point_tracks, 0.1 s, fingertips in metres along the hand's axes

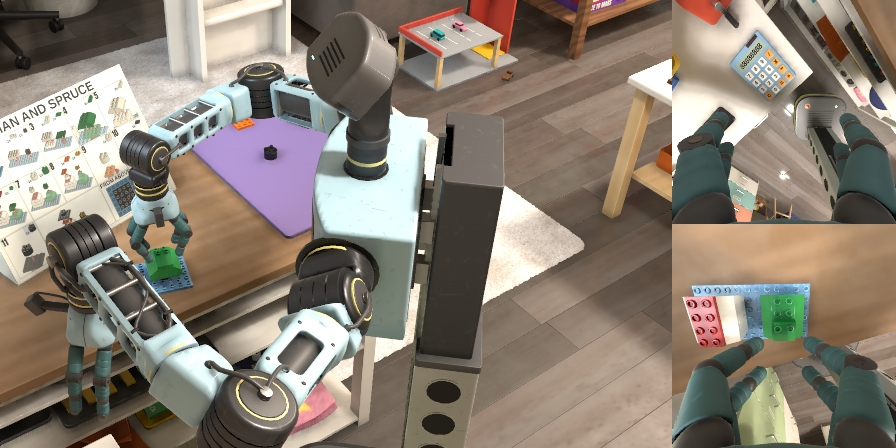R -331 43 1711, 1 76 65, 94 -22 25, 40, tips 18 -28 131, 19 28 131, -19 28 131, -19 -28 131. L -317 200 1237, -3 78 63, 14 -62 77, 112, tips 19 66 131, 19 -66 131, -19 -66 131, -19 66 131. Base. Camera 1231, 3 -78 -63
0: (152.4, 196.6, 1.633)
1: (145.4, 249.5, 1.703)
2: (176.7, 242.2, 1.719)
3 thumb: (0.018, -0.028, 0.131)
4 index: (0.019, 0.028, 0.131)
5 middle: (-0.019, 0.028, 0.131)
6 ring: (-0.019, -0.028, 0.131)
10: (92.7, 305.6, 1.161)
11: (120.0, 333.9, 1.287)
12: (88.1, 405.6, 1.186)
13 thumb: (0.019, 0.066, 0.131)
14 index: (0.019, -0.066, 0.131)
15 middle: (-0.019, -0.066, 0.131)
16 ring: (-0.019, 0.066, 0.131)
base: (0.000, 0.000, 0.000)

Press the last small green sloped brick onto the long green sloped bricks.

0: (151.5, 191.7, 1.626)
1: (145.0, 245.0, 1.696)
2: (176.3, 237.6, 1.711)
4 index: (0.019, 0.029, 0.131)
6 ring: (-0.019, -0.027, 0.131)
10: (92.7, 305.7, 1.161)
11: (119.9, 334.0, 1.287)
12: (88.0, 405.6, 1.186)
